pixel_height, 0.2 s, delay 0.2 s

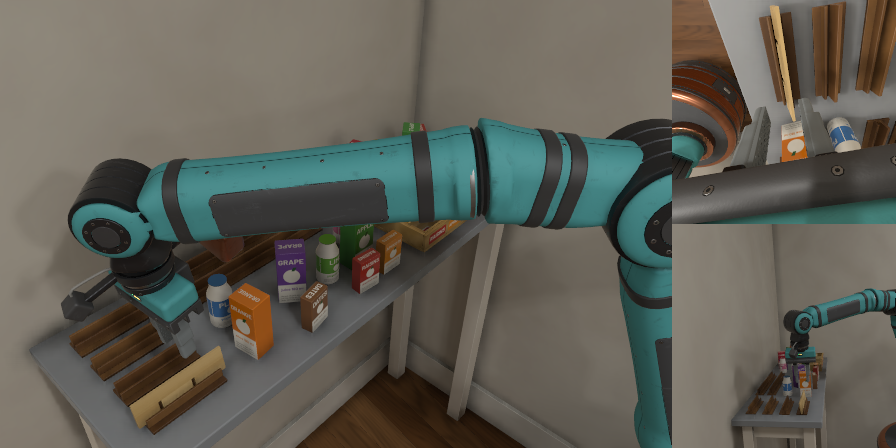R -206 569 536, 10 99 10, -78 1 63, 30. Camera 685, 0 58 81, 100 0 0

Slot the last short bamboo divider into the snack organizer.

R163367083501507501500
